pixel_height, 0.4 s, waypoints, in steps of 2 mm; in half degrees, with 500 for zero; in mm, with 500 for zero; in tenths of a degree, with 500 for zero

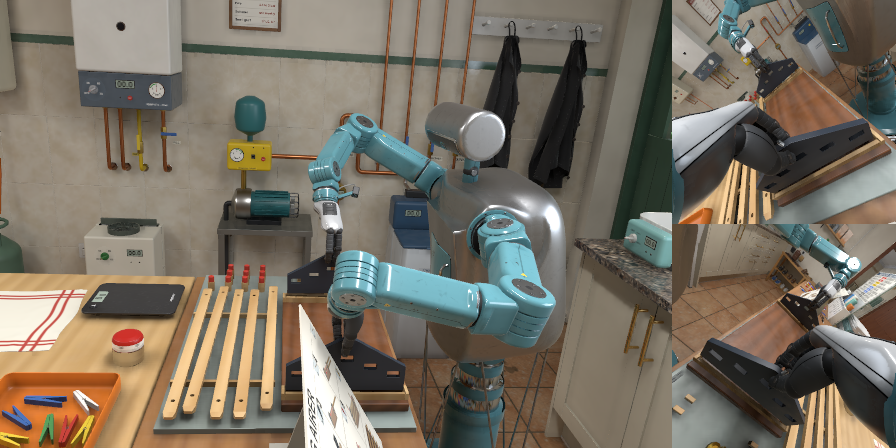R 19 505 1285, 1 100 -4, 12 -4 -99, 4, tips 17 35 125, 23 54 125, 4 54 125. L 48 519 888, 2 100 8, 20 8 -98, 4, tips 13 -37 123, 21 -55 124, 5 -57 125. Base. Camera 1516, 2 31 95, 100 -6 0

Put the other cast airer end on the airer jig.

R331256506500500500496t502525490i497486494m500492496 L345348495500500500496t506465481i498522489m500513493
